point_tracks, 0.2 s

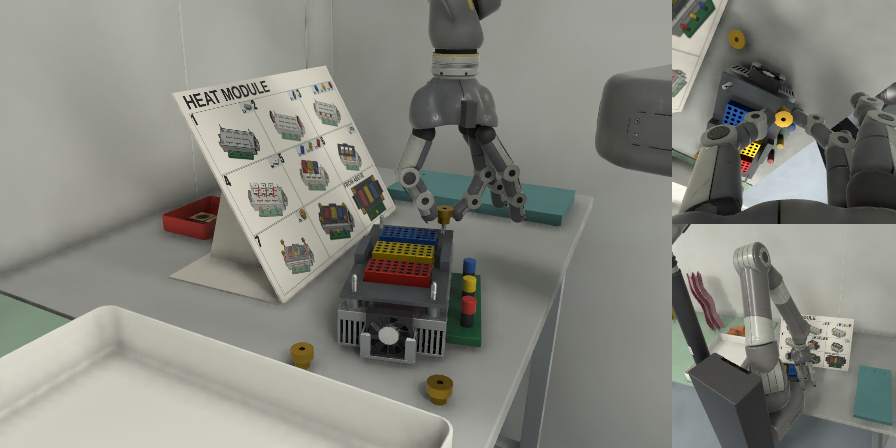R 152 -26 786, 0 94 35, 99 -6 16, 19, tips 0 -23 176, 30 95 176, 0 19 178, -30 94 176. Base. Camera 361, 0 -94 -35
0: (450.2, 118.1, 0.744)
1: (430.8, 205.3, 0.783)
2: (457.2, 203.8, 0.790)
3: (0.000, -0.023, 0.176)
4: (0.030, 0.095, 0.176)
5: (0.000, 0.019, 0.178)
6: (-0.030, 0.094, 0.176)
base: (0.000, 0.000, 0.000)

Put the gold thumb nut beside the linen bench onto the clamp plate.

0: (450.1, 118.3, 0.744)
1: (435.8, 205.2, 0.784)
2: (452.1, 204.3, 0.788)
3: (0.000, -0.012, 0.172)
5: (0.000, 0.004, 0.172)
